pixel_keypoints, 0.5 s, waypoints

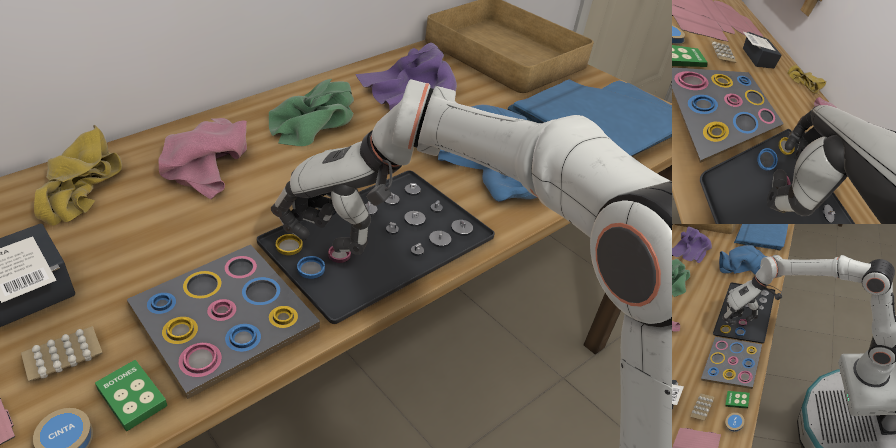R -23 32 1033, -3 76 65, -91 -28 30, 25, tips 24 34 155, 24 98 156, 9 62 105, -14 57 93, -31 56 85. Camera 1529, 2 -76 -65

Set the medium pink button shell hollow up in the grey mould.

R506438528514531526493518527t500501500i500500500m500500499r500500500l501500499
